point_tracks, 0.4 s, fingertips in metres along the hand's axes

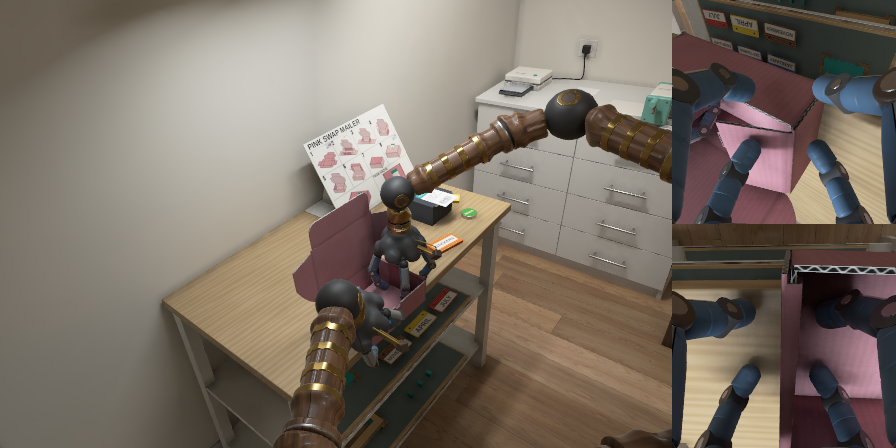R 179 157 1317, 12 82 56, -99 12 3, 74, tips 0 -46 179, 46 3 179, 1 47 179, -46 0 179. L 73 239 1103, 24 36 90, 20 89 -41, 70, tips 0 46 179, 46 0 179, 1 -44 178, -45 0 179. Base. Camera 1683, -10 -84 -54
0: (399.3, 246.0, 1.249)
1: (418.4, 279.0, 1.315)
2: (384.0, 283.0, 1.318)
3 thumb: (0.000, -0.046, 0.179)
4 index: (0.046, 0.003, 0.179)
5 middle: (0.001, 0.047, 0.179)
6 ring: (-0.046, 0.000, 0.179)
10: (356.7, 318.7, 0.995)
11: (371.9, 348.3, 1.084)
12: (363.0, 309.2, 1.121)
13 thumb: (0.000, 0.046, 0.179)
14 index: (0.046, 0.000, 0.179)
15 middle: (0.001, -0.044, 0.178)
16 ring: (-0.045, 0.000, 0.179)
base: (0.000, 0.000, 0.000)

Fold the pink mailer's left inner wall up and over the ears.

0: (400.5, 252.6, 1.256)
1: (422.8, 283.1, 1.325)
2: (384.3, 288.8, 1.329)
3 thumb: (0.000, -0.045, 0.179)
4 index: (0.056, -0.013, 0.182)
5 middle: (0.002, 0.059, 0.182)
10: (357.1, 316.3, 1.011)
11: (373.9, 349.1, 1.093)
12: (365.5, 309.6, 1.137)
15 middle: (0.001, -0.047, 0.180)
16 ring: (-0.046, 0.000, 0.179)
